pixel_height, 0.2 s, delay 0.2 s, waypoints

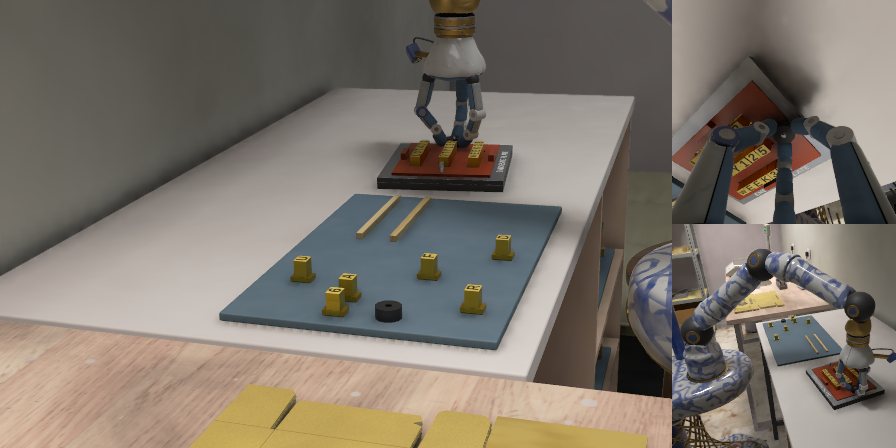R 163 360 1534, -1 100 0, 99 1 13, 19, tips 0 -17 146, 16 8 146, -15 10 146. Base. Camera 395, -1 31 95, 100 3 0

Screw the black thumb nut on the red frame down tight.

R454135035501521499485t501519490i473495485m517480486 B500500500
